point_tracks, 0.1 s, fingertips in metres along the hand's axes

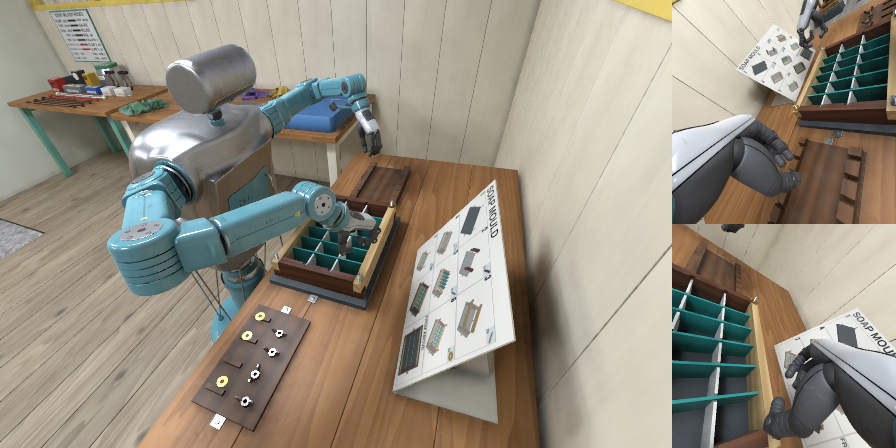R 57 62 760, 8 77 63, 89 -33 30, 20, tips 16 23 106, 17 71 107, 6 44 74. L 114 -256 1089, 6 78 63, -54 -50 67, 18, tips 15 -30 124, 21 -63 126, 4 -63 125. Base. Camera 660, -7 -78 -63
0: (356.7, 209.2, 0.684)
1: (351.2, 251.3, 0.754)
2: (365.3, 245.4, 0.766)
3 thumb: (0.016, 0.023, 0.106)
4 index: (0.017, 0.071, 0.107)
5 middle: (0.006, 0.044, 0.074)
10: (367.6, 116.0, 1.013)
11: (364.2, 148.2, 1.101)
12: (370.9, 151.8, 1.076)
13 thumb: (0.015, -0.030, 0.124)
14 index: (0.021, -0.063, 0.126)
15 middle: (0.004, -0.063, 0.125)
base: (0.000, 0.000, 0.000)

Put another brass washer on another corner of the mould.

0: (335.5, 221.7, 0.655)
1: (330.8, 263.9, 0.726)
2: (346.6, 259.0, 0.735)
5 middle: (0.006, 0.043, 0.073)
10: (367.5, 115.9, 1.013)
11: (364.2, 148.1, 1.101)
12: (370.9, 151.8, 1.075)
14 index: (0.021, -0.064, 0.126)
